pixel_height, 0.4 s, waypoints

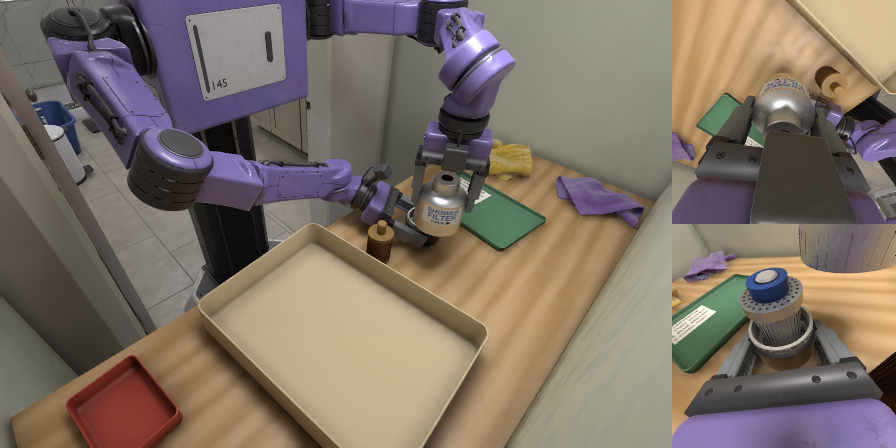R 189 489 557, 89 36 -28, -30 0 -95, 77. L 189 359 485, 0 100 -1, -96 1 28, 79. Camera 511, 1 66 75, 100 -2 0

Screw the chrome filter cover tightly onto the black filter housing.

R420225023500500500491 L437168169501465501490
